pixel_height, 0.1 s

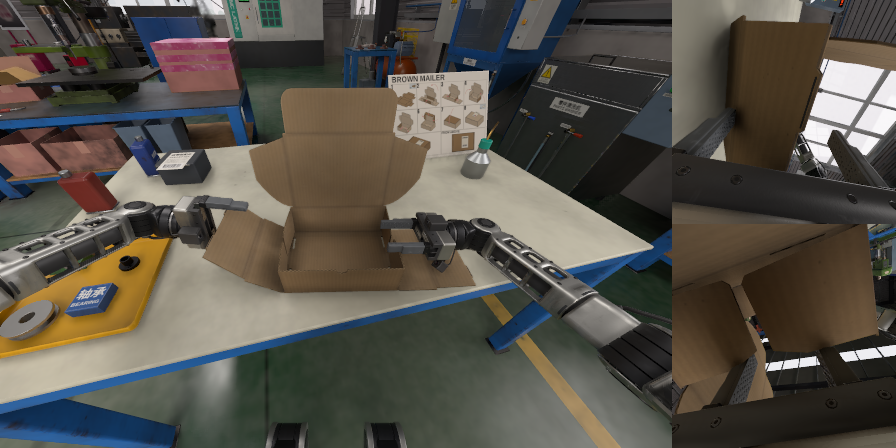R 119 356 349, -100 -2 -3, 3 -8 -100, 67. L -198 337 353, 99 15 3, 15 -99 0, 110. Base. Head 0 43. Camera 450, 0 68 73, 100 0 0

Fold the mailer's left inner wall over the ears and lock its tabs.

R387239078498500498502 L258222124500501484501 B500500500 E501500
